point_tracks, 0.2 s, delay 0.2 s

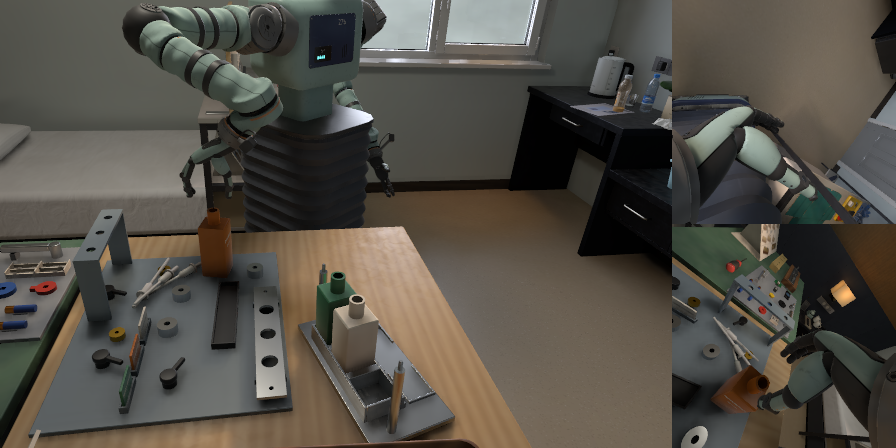R -244 -61 931, -4 88 47, -100 -7 5, 60, tips 12 3 104, 18 76 105, 3 76 105. L 185 -143 1668, 24 55 -80, -18 -78 -60, 81, tips 13 10 103, 18 -89 104, 3 -90 105. Base. Camera 1469, 4 -88 -47
0: (202.8, 131.0, 0.874)
1: (228.8, 193.0, 0.929)
2: (187.6, 190.0, 0.933)
3: (0.012, 0.003, 0.104)
4: (0.018, 0.076, 0.105)
5: (0.003, 0.076, 0.105)
10: (377.8, 165.6, 1.764)
11: (387.0, 169.2, 1.638)
12: (390.5, 193.4, 1.698)
13: (0.013, 0.010, 0.103)
14: (0.018, -0.089, 0.104)
15: (0.003, -0.090, 0.105)
base: (0.000, 0.000, 0.000)

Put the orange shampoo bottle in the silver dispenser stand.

0: (204.5, 149.5, 0.890)
1: (230.9, 209.5, 0.945)
2: (188.5, 206.3, 0.949)
3: (0.012, 0.001, 0.104)
4: (0.018, 0.077, 0.105)
5: (0.003, 0.078, 0.105)
10: (377.9, 165.6, 1.764)
11: (387.1, 169.2, 1.638)
12: (390.5, 193.4, 1.698)
